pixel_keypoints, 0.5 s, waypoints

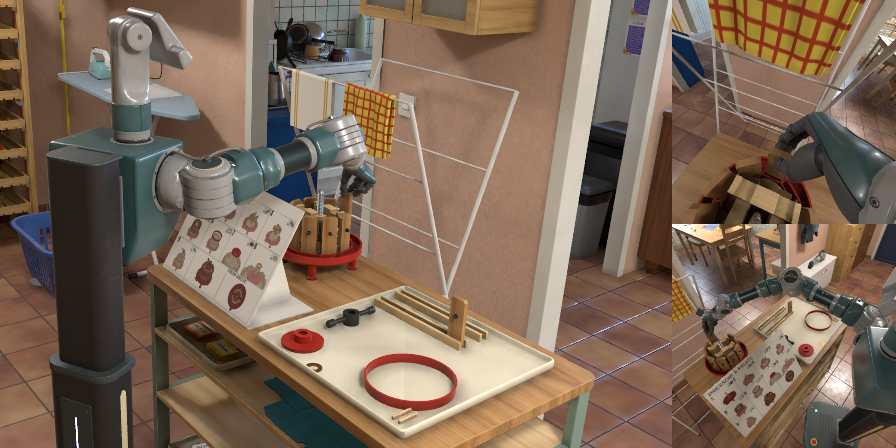R 31 -86 2285, -36 74 58, 77 -12 63, 7, tips 14 36 124, 23 58 125, 5 58 125, -10 43 55, -22 42 51. Base. Camera 903, 5 -94 -35

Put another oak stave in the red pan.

R524405495506455499511453497t501515495i500493498m500491496r500500500l500500500 B500500500
